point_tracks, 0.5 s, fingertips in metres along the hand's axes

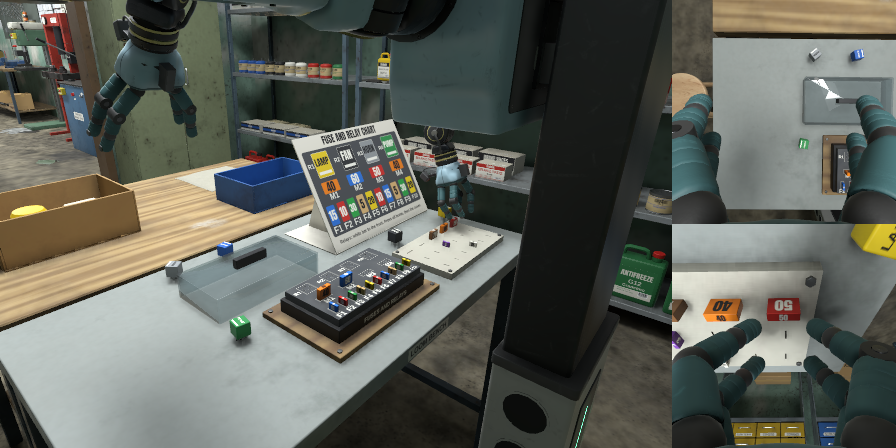R 335 -34 1197, 28 95 12, 67 -28 69, 35, tips 19 -26 131, 19 26 131, -19 26 131, -19 -25 131. L -284 -142 662, -34 71 62, 67 -29 69, 112, tips 19 66 131, 19 -66 131, -19 -66 131, -19 66 131. Base. Camera 491, 0 -92 -38
0: (447.7, 167.4, 1.182)
1: (453.8, 213.1, 1.178)
2: (463.6, 207.7, 1.215)
3 thumb: (0.019, -0.026, 0.131)
4 index: (0.019, 0.026, 0.131)
5 middle: (-0.019, 0.026, 0.131)
6 ring: (-0.019, -0.025, 0.131)
10: (151.3, 51.8, 0.587)
11: (184.6, 122.2, 0.707)
12: (99.4, 134.4, 0.616)
13 thumb: (0.019, 0.066, 0.131)
14 index: (0.019, -0.066, 0.131)
15 middle: (-0.019, -0.066, 0.131)
16 ring: (-0.019, 0.066, 0.131)
base: (0.000, 0.000, 0.000)

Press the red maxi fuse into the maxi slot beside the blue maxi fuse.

0: (447.1, 174.0, 1.189)
1: (453.2, 219.5, 1.185)
2: (462.9, 213.9, 1.223)
5 middle: (-0.019, 0.025, 0.131)
10: (151.2, 51.8, 0.587)
11: (184.5, 122.1, 0.707)
12: (99.3, 134.4, 0.616)
